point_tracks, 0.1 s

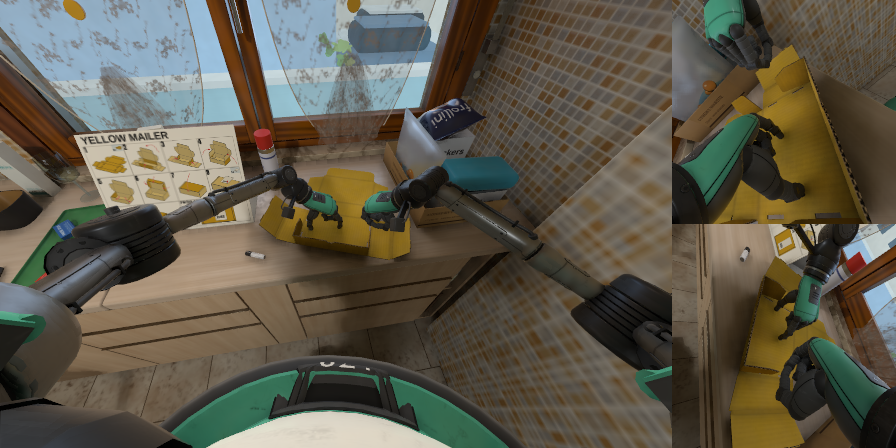R 117 10 632, 15 59 79, -83 -36 43, 0, tips 18 42 105, 19 52 107, 7 44 73, -10 41 65, -21 39 58. L -32 8 724, 1 63 78, -100 6 -3, 53, tips 16 1 124, 15 -90 125, 6 -43 73, -10 -41 65, -21 -40 59. Base. Head 3 50. Camera 578, 0 -64 -77
0: (376.2, 197.4, 0.537)
1: (379.7, 227.7, 0.628)
2: (373.3, 225.1, 0.636)
3: (0.018, 0.042, 0.105)
4: (0.019, 0.052, 0.107)
5: (0.007, 0.044, 0.073)
6: (-0.010, 0.041, 0.065)
7: (-0.021, 0.039, 0.058)
10: (323.0, 199.2, 0.631)
11: (313.7, 226.1, 0.723)
12: (336.2, 224.8, 0.725)
13: (0.016, 0.001, 0.124)
14: (0.015, -0.090, 0.125)
15: (0.006, -0.043, 0.073)
16: (-0.010, -0.041, 0.065)
17: (-0.021, -0.040, 0.059)
base: (0.000, 0.000, 0.000)
head: (0.059, 0.876)

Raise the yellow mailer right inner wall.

0: (375.9, 197.0, 0.541)
1: (379.4, 227.3, 0.632)
2: (373.0, 224.8, 0.640)
3: (0.019, 0.054, 0.098)
4: (0.022, 0.040, 0.100)
5: (0.007, 0.043, 0.070)
6: (-0.010, 0.041, 0.062)
7: (-0.020, 0.040, 0.055)
10: (323.2, 198.8, 0.635)
11: (314.2, 225.8, 0.727)
12: (335.7, 224.6, 0.729)
13: (0.015, -0.002, 0.124)
14: (0.015, -0.090, 0.126)
15: (0.006, -0.043, 0.072)
16: (-0.010, -0.041, 0.064)
